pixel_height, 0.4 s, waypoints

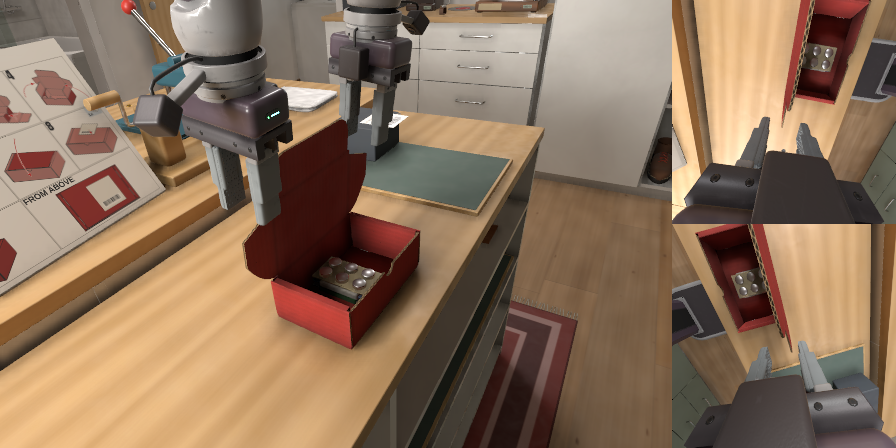R 24 217 583, -11 99 1, -79 -9 60, 40. L -107 217 400, -5 99 10, 82 10 -57, 40. Base. Camera 407, -4 53 84, 100 7 0

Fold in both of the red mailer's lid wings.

R361128191501494501500 L249200190500500500500 B500500500
